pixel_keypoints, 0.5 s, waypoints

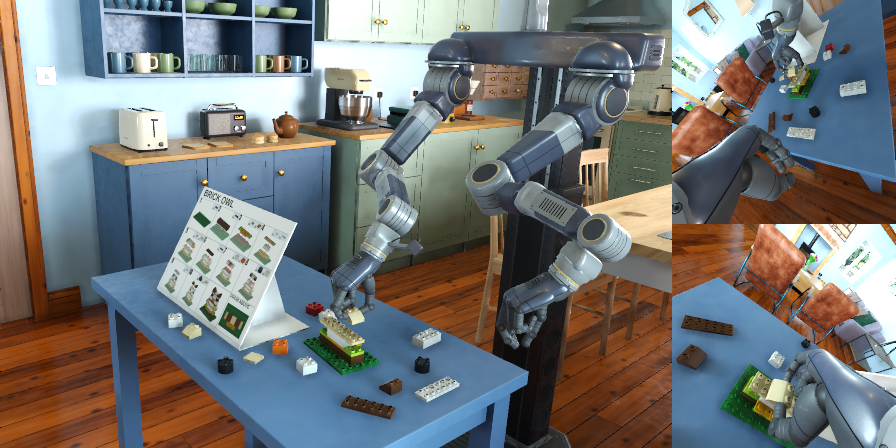R 34 197 1292, -4 96 29, -85 12 -52, 16, tips 17 25 107, 20 66 109, 7 45 63, -10 42 56, -22 42 51. L 338 212 1124, -3 96 28, 99 6 -9, 5, tips 15 -37 125, 24 -57 125, 6 -57 125, -10 -40 66, -22 -39 60. Base. Camera 641, 3 -96 -28

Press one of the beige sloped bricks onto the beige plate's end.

R519571485521650482513653487t504522489i501478487m500500500r499501499l500500500 L689579500691671500674669500t501501500i500500500m500499501r500500500l500500500 B500500500
